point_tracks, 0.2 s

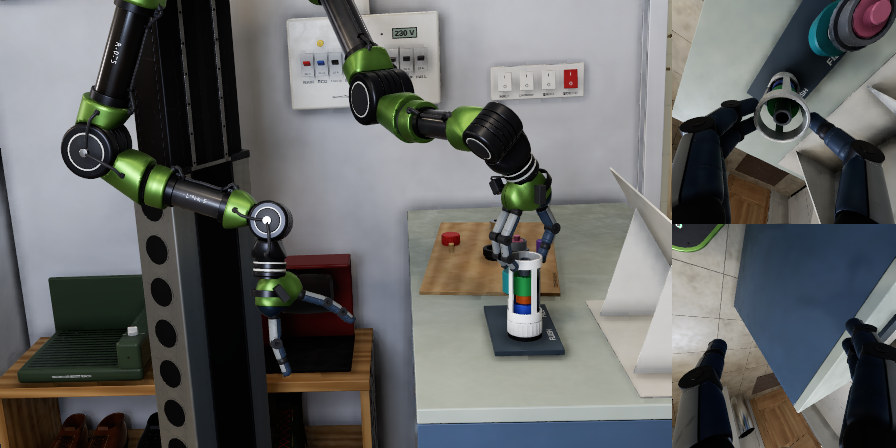R -36 214 1635, 60 78 17, 75 -62 23, 126, tips 0 -75 146, 12 74 147, -12 74 147. L 324 57 1536, 4 97 25, 89 -15 43, 50, tips 0 33 144, 12 -34 146, -12 -34 146. Base. Camera 1500, -5 -97 -26
0: (274.8, 289.6, 1.615)
1: (284.2, 367.0, 1.618)
2: (345.1, 314.8, 1.652)
3: (0.000, -0.075, 0.146)
4: (0.012, 0.074, 0.147)
5: (-0.012, 0.074, 0.147)
10: (525.8, 187.9, 1.506)
11: (541.1, 253.3, 1.551)
12: (508.4, 260.1, 1.521)
13: (0.000, 0.033, 0.144)
14: (0.012, -0.034, 0.146)
15: (-0.012, -0.034, 0.146)
base: (0.000, 0.000, 0.000)

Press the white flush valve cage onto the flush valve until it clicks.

0: (274.5, 289.3, 1.615)
1: (283.9, 366.7, 1.619)
2: (344.8, 314.5, 1.652)
10: (526.0, 187.6, 1.506)
11: (538.5, 253.5, 1.549)
12: (512.1, 259.1, 1.524)
13: (0.000, 0.032, 0.144)
14: (0.012, -0.033, 0.146)
15: (-0.012, -0.033, 0.146)
